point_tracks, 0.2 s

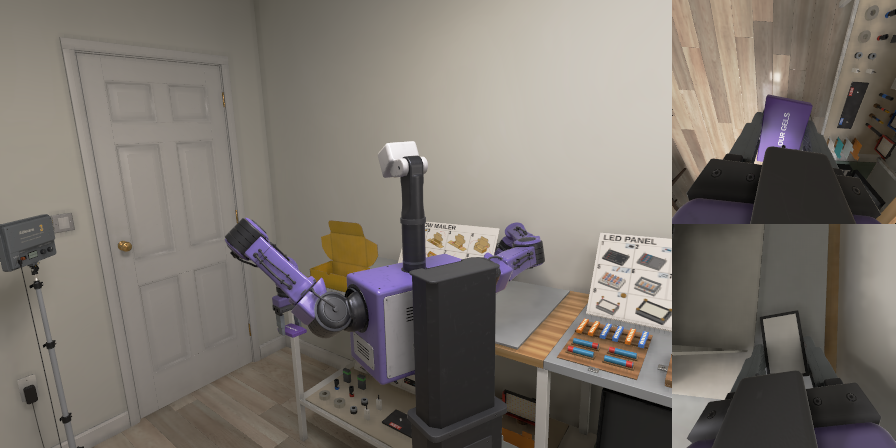R 666 208 1812, -41 80 43, 50 -20 84, 55. L -159 360 1437, 6 98 20, 77 -17 62, 57. Base. Camera 655, -6 -98 -20
0: (503.2, 249.2, 1.760)
1: (485.6, 273.1, 1.780)
2: (488.8, 268.0, 1.843)
10: (286.1, 294.1, 1.414)
11: (298.2, 323.2, 1.461)
12: (279.7, 330.5, 1.414)
base: (0.000, 0.000, 0.000)

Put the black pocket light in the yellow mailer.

0: (511.3, 243.5, 1.726)
1: (494.4, 268.0, 1.752)
2: (497.4, 263.9, 1.804)
10: (286.1, 294.1, 1.413)
11: (296.7, 323.7, 1.457)
12: (281.2, 329.8, 1.417)
